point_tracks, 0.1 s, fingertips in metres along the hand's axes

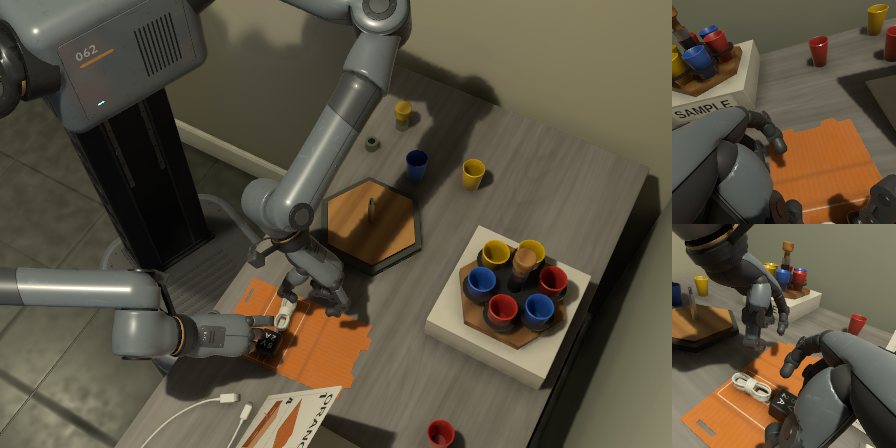R -157 171 1336, 18 6 98, 98 9 -19, 32, tips 17 14 113, 27 80 116, 6 44 74, -13 40 66. L -42 141 1357, -18 72 67, -97 -24 0, 33, tips 17 -12 111, 27 -79 113, 6 -44 75, -13 -40 66. Camera 1307, -2 -52 -86
0: (220.6, 327.7, 1.218)
1: (229.1, 320.9, 1.341)
2: (258.0, 324.5, 1.331)
3 thumb: (0.017, 0.014, 0.113)
4 index: (0.027, 0.080, 0.116)
5 middle: (0.006, 0.044, 0.074)
6 ring: (-0.013, 0.040, 0.066)
10: (322.5, 256.8, 1.276)
11: (296.2, 300.6, 1.357)
12: (325.7, 307.8, 1.357)
13 thumb: (0.017, -0.012, 0.111)
14 index: (0.027, -0.079, 0.113)
15 middle: (0.006, -0.044, 0.075)
16 ring: (-0.013, -0.040, 0.066)

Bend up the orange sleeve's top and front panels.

0: (219.9, 317.8, 1.230)
1: (226.0, 317.6, 1.352)
2: (255.3, 316.6, 1.344)
3 thumb: (0.017, 0.013, 0.113)
4 index: (0.027, 0.080, 0.115)
5 middle: (0.006, 0.044, 0.076)
6 ring: (-0.013, 0.040, 0.067)
10: (330.3, 267.2, 1.270)
11: (305.5, 306.8, 1.357)
12: (332.0, 313.7, 1.357)
13 thumb: (0.018, -0.019, 0.107)
14 index: (0.027, -0.078, 0.116)
15 middle: (0.006, -0.044, 0.073)
16 ring: (-0.013, -0.041, 0.064)
